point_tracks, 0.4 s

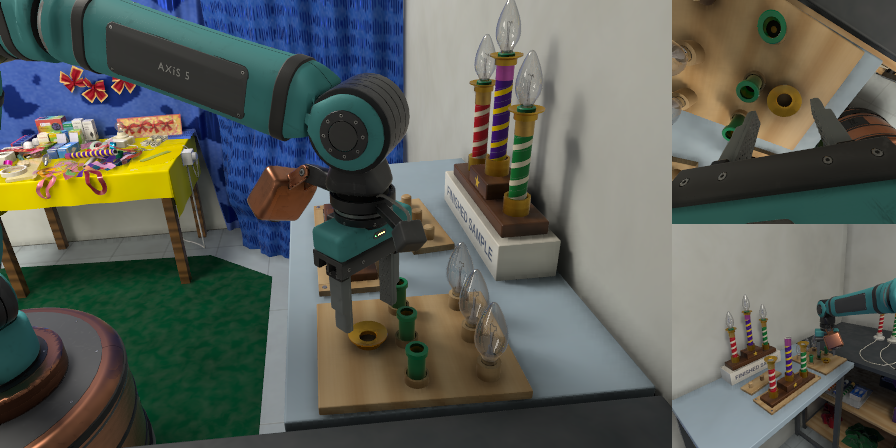R 37 98 613, 6 89 45, -74 34 -58, 63. Camera 430, -6 -89 -45
0: (362.4, 214.9, 0.559)
1: (389.6, 290.8, 0.637)
2: (340.3, 321.3, 0.589)

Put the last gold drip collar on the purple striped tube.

0: (363.0, 232.9, 0.568)
1: (388.9, 306.0, 0.645)
2: (342.2, 336.2, 0.599)
